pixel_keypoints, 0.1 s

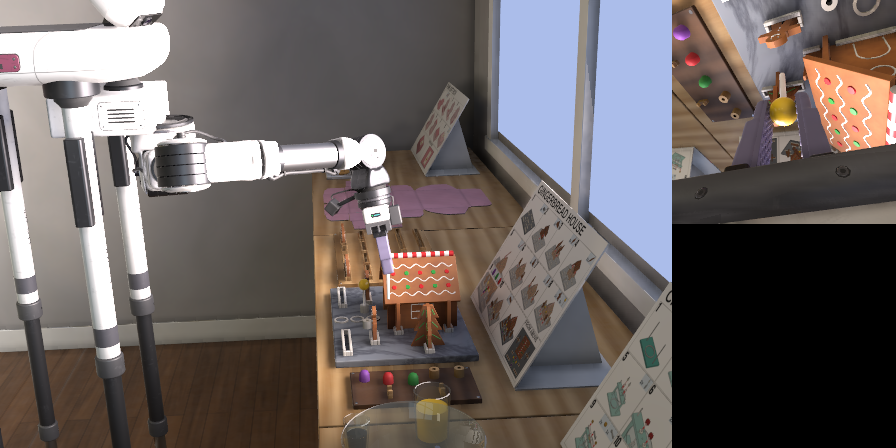R 100 82 1625, 21 98 8, 7 -10 99, 22. Base. Camera 1529, -4 -95 -30

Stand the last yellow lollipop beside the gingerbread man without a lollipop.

R523464527535554526534551523 B500500500
